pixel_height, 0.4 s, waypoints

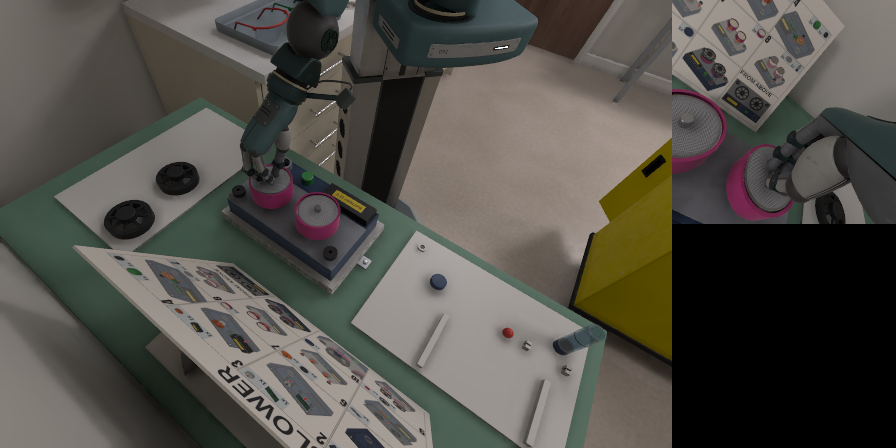R -91 428 409, -1 100 1, -71 0 -71, 3, tips 16 37 124, 24 53 125, 6 55 126. Base. Camera 563, 5 81 58, 100 -6 0

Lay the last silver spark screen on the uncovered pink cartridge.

R270174131500500500498t500500499i500500499m500500499 B500500500
